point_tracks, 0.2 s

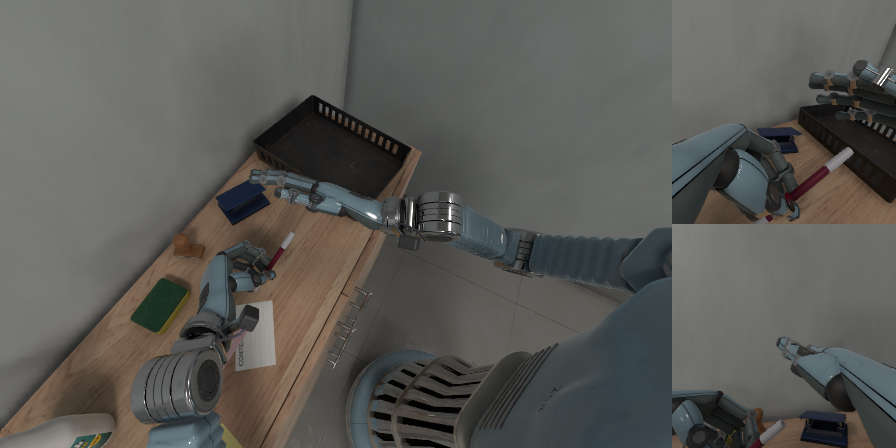R -76 13 528, -64 71 29, -72 -69 11, 55, tips 67 134 67, 30 198 97, 5 214 98, -19 197 101, -45 165 90. L -130 82 552, 63 13 77, 53 65 -54, 6, tips 16 -76 126, 25 -98 127, 7 -98 127, -11 -97 122, -28 -97 106. Camera 1448, 6 -50 -86
0: (335.7, 178.4, 0.494)
1: (307.0, 245.2, 0.524)
2: (276.8, 215.4, 0.533)
3: (0.067, 0.134, 0.067)
4: (0.030, 0.198, 0.097)
5: (0.005, 0.214, 0.098)
6: (-0.019, 0.197, 0.101)
7: (-0.045, 0.165, 0.090)
10: (200.2, 267.2, 0.460)
11: (266.9, 273.4, 0.545)
12: (261.2, 263.0, 0.559)
13: (0.016, -0.076, 0.126)
14: (0.025, -0.098, 0.127)
15: (0.007, -0.098, 0.127)
16: (-0.011, -0.097, 0.122)
17: (-0.028, -0.097, 0.106)

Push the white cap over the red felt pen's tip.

0: (335.7, 178.5, 0.494)
1: (306.9, 245.1, 0.524)
2: (276.9, 215.7, 0.533)
3: (0.059, 0.140, 0.062)
4: (0.029, 0.205, 0.087)
5: (0.004, 0.217, 0.093)
6: (-0.020, 0.206, 0.088)
7: (-0.044, 0.173, 0.080)
10: (200.1, 267.2, 0.460)
11: (266.2, 272.3, 0.546)
12: (261.8, 264.1, 0.557)
13: (0.016, -0.080, 0.125)
14: (0.025, -0.095, 0.126)
15: (0.006, -0.096, 0.126)
16: (-0.011, -0.095, 0.122)
